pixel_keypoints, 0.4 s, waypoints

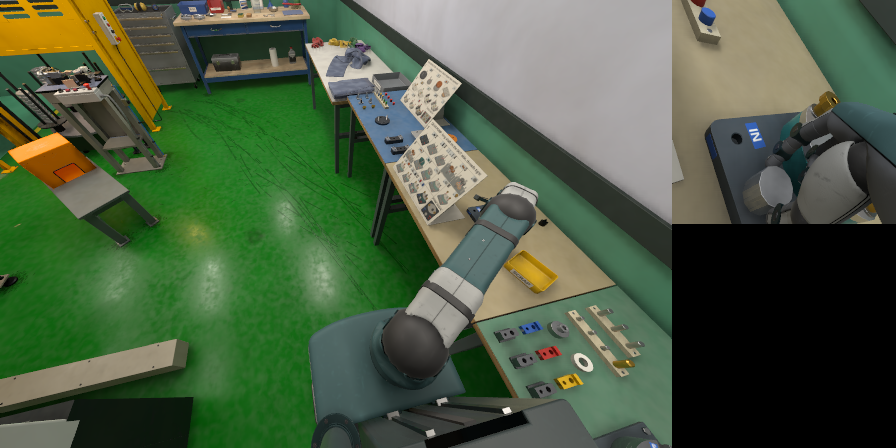R 664 -34 992, -1 61 80, 71 -56 43, 13, tips 3 27 124, 27 66 125, 6 44 73. Base. Camera 818, 0 -60 -80

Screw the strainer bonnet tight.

R664459500647489502648485497t516508497i490492497m500500500 B500500500
